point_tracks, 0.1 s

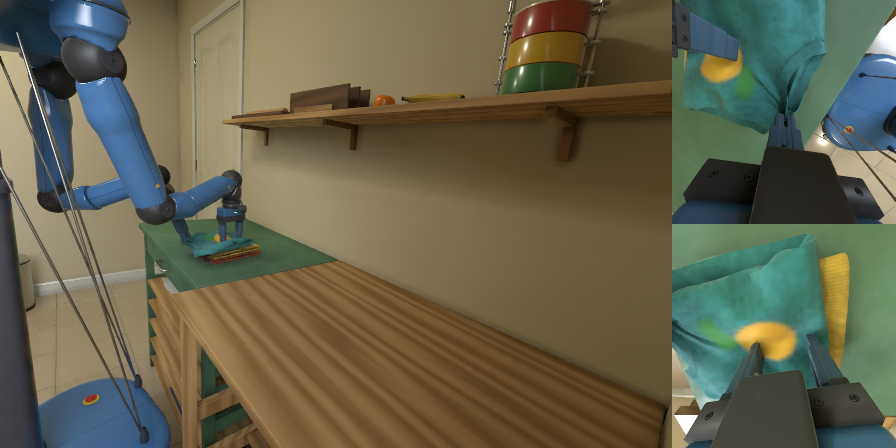R -402 56 1198, -8 97 22, 58 -14 80, 60. L -545 41 1130, 24 91 35, -56 42 -71, 3. Base. Camera 397, 8 -98 -21
0: (230.3, 206.8, 1.172)
1: (220.9, 239.5, 1.166)
2: (238.6, 235.9, 1.231)
10: (169.9, 203.4, 1.088)
11: (181.1, 235.7, 1.122)
12: (186.8, 232.8, 1.138)
base: (0.000, 0.000, 0.000)

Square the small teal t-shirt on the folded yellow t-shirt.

0: (230.5, 207.4, 1.172)
1: (221.4, 240.0, 1.168)
2: (239.0, 236.3, 1.232)
10: (170.2, 203.6, 1.088)
11: (181.3, 235.9, 1.122)
12: (186.9, 233.1, 1.138)
